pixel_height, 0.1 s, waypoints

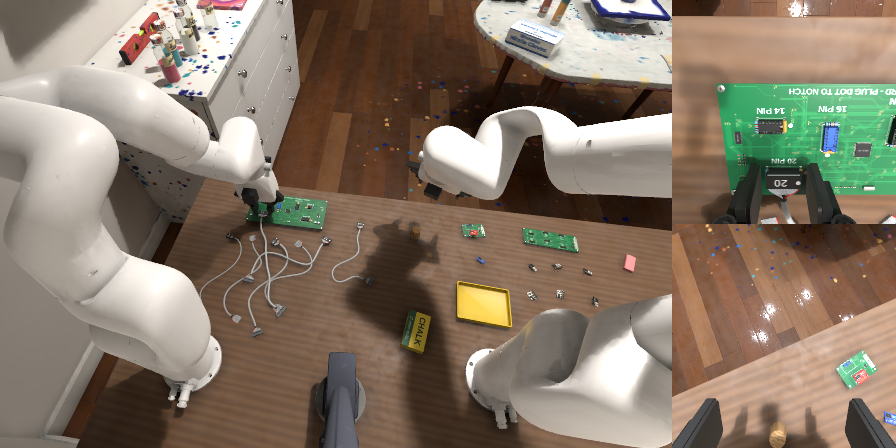R 258 636 545, 27 87 42, 85 0 -53, 89. L -204 750 564, 0 100 0, 99 0 -14, 35. Camera 796, 0 83 56, 100 0 0

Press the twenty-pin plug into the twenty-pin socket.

R440184160500500500500 L261206043
